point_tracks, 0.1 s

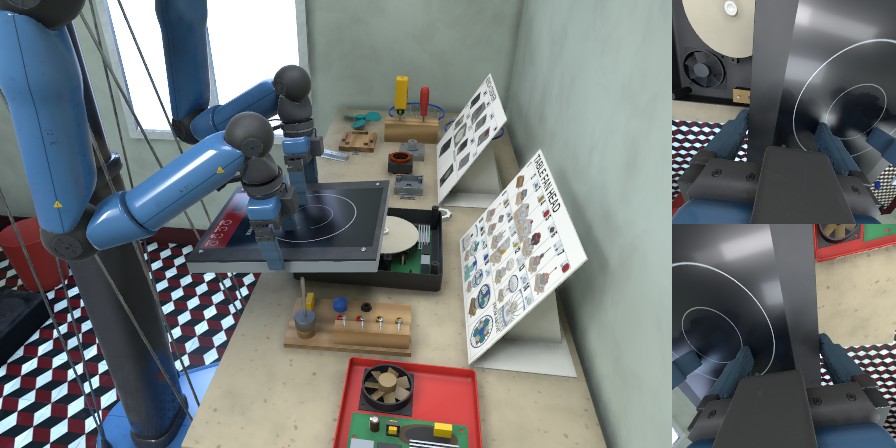R -97 35 924, 16 76 64, -14 65 -74, 94. L -63 -71 1090, 10 92 38, -18 39 -90, 94. Base. Camera 742, -3 -85 -53
0: (265.1, 189.3, 0.847)
1: (288.2, 221.5, 0.966)
2: (274.1, 264.5, 0.881)
10: (298.1, 134.8, 1.045)
11: (298.9, 199.3, 1.038)
12: (311.5, 181.7, 1.141)
base: (0.000, 0.000, 0.000)

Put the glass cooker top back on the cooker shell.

0: (266.2, 184.9, 0.854)
1: (289.4, 216.1, 0.974)
2: (276.5, 259.1, 0.891)
10: (296.9, 135.1, 1.037)
11: (297.7, 200.0, 1.027)
12: (310.7, 183.1, 1.131)
base: (0.001, 0.003, 0.000)
